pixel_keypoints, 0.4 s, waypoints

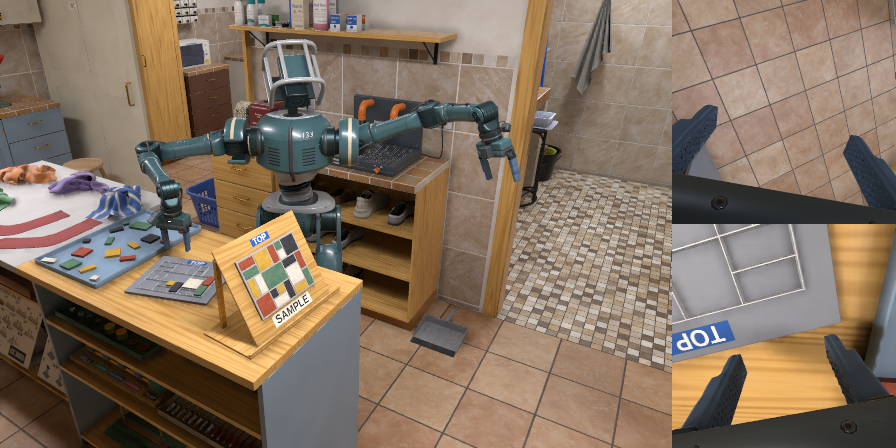R -545 76 1767, 0 90 44, -96 -12 25, 69. L 521 -149 1612, 34 90 28, 43 12 -90, 110. Base. Camera 1756, 0 -90 -44

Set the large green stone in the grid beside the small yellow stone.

R325470539342519537317514539 L654374500 B500500500
